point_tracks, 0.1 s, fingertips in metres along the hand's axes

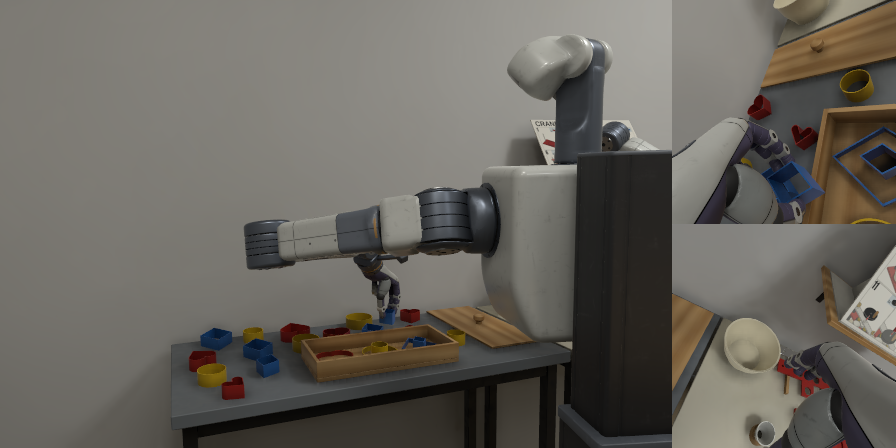R 657 -26 1367, 3 99 11, -6 -11 99, 96, tips 15 -12 123, 21 106 124, 4 106 125, -13 107 122, -28 104 102. L 137 232 1351, 2 99 11, -55 10 -83, 33, tips 15 -21 124, 24 -69 126, 7 -69 125, -10 -42 56, -22 -42 51. Base. Camera 1281, -3 -99 -11
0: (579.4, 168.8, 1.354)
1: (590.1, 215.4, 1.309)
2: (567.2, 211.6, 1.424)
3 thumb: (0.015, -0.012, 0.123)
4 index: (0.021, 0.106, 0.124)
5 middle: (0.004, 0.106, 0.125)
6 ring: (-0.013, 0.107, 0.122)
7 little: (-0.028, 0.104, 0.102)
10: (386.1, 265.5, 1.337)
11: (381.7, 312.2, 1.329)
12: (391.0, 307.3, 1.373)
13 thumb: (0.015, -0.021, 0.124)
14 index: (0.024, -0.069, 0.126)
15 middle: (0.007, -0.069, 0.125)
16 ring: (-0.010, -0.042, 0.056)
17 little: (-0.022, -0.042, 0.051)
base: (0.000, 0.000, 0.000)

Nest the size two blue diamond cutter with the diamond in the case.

10: (406.3, 270.3, 1.299)
11: (403.3, 317.7, 1.296)
12: (410.1, 314.0, 1.328)
13 thumb: (0.016, -0.030, 0.122)
14 index: (0.023, -0.064, 0.125)
15 middle: (0.006, -0.065, 0.124)
16 ring: (-0.010, -0.042, 0.057)
